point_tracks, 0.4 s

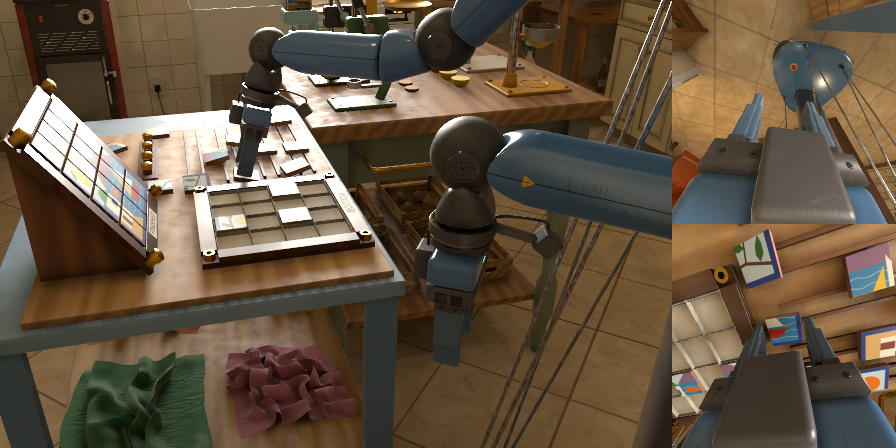R -176 -117 1248, -26 88 40, -16 -45 88, 56. L 135 129 744, 1 89 46, 36 -43 83, 56. Base. Camera 1399, -1 -89 -46
0: (256.6, 103.2, 1.200)
1: (244.3, 170.0, 1.215)
2: (242.8, 155.5, 1.281)
10: (459.8, 244.1, 0.689)
11: (459.0, 317.1, 0.776)
12: (444.8, 355.2, 0.713)
base: (0.000, 0.000, 0.000)

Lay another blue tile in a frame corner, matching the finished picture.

0: (256.5, 110.2, 1.205)
1: (244.0, 176.5, 1.220)
2: (242.6, 161.7, 1.287)
10: (459.6, 244.2, 0.689)
11: (458.9, 317.2, 0.776)
12: (444.6, 355.3, 0.713)
